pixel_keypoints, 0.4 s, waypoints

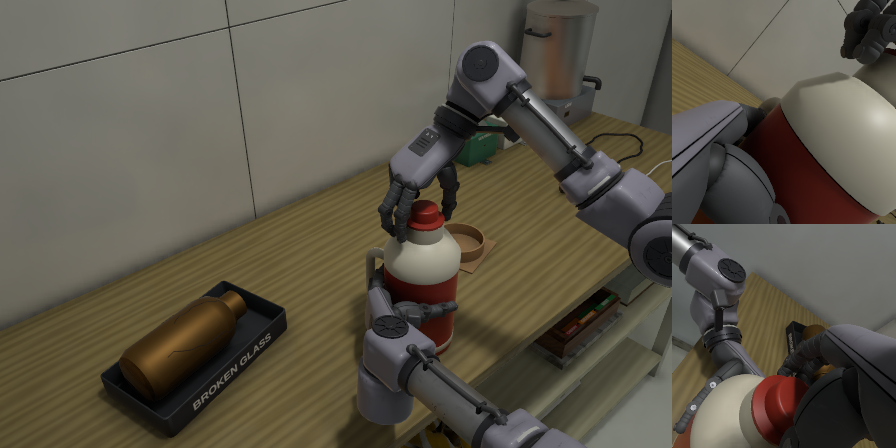R 127 -3 848, 4 83 56, -87 31 -39, 71, tips 15 3 124, 24 90 126, 5 90 125, -11 40 66, -27 38 59. L 134 104 913, 72 -25 64, 68 39 -62, 96, tips 15 11 123, 27 -111 119, 5 -110 124, -17 -111 120, -40 -104 102. Base. Camera 1484, -4 -83 -56

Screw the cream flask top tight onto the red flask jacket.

R589386500598474514570518483t500500500i500500500m500500500r500500499l500500500 L531636500611620501557573499t498467501i504521505m501522502r499512503l496506502 B500500500
